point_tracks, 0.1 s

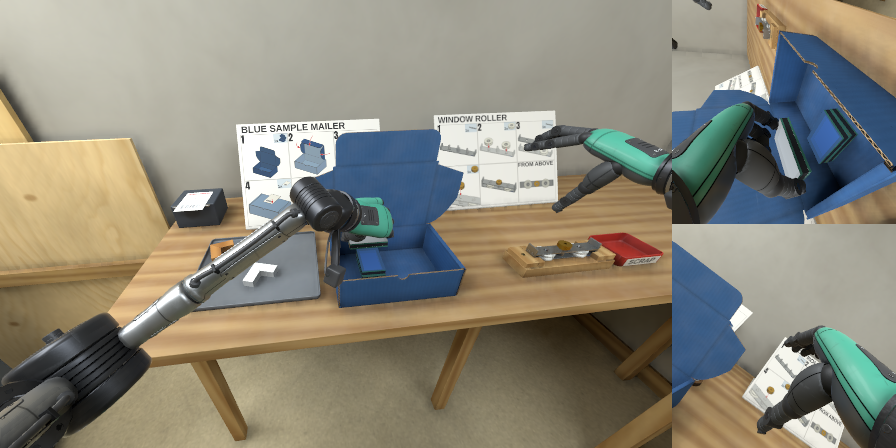R 373 -86 459, -25 23 94, -27 -95 16, 96, tips 15 -12 123, 21 106 124, 4 106 125, -13 107 122, -28 104 102. L 65 27 559, -6 26 96, -99 8 -8, 50, tips 14 -3 125, 15 -93 127, 6 -44 63, -10 -43 56, -22 -42 51. Base. Head 5 24. Camera 423, -1 -84 -54
0: (636.4, 137.5, 0.346)
1: (558.9, 205.0, 0.450)
2: (532.7, 144.8, 0.469)
3: (0.015, -0.012, 0.123)
4: (0.021, 0.106, 0.124)
5: (0.004, 0.106, 0.125)
6: (-0.013, 0.107, 0.122)
7: (-0.028, 0.104, 0.102)
10: (377.3, 221.1, 0.443)
11: (349.2, 237.1, 0.556)
12: (381.4, 234.4, 0.561)
13: (0.014, -0.003, 0.125)
14: (0.015, -0.093, 0.127)
15: (0.006, -0.044, 0.063)
16: (-0.010, -0.043, 0.056)
17: (-0.022, -0.042, 0.051)
base: (0.000, 0.000, 0.000)
head: (0.088, 0.419)

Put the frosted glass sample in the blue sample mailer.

0: (636.3, 137.5, 0.346)
1: (558.8, 205.0, 0.449)
2: (532.6, 144.7, 0.468)
10: (383.8, 235.2, 0.461)
11: (358.8, 247.5, 0.575)
12: (383.4, 245.3, 0.579)
13: (0.016, -0.024, 0.124)
14: (0.015, -0.075, 0.128)
17: (-0.021, -0.042, 0.051)
head: (0.085, 0.420)
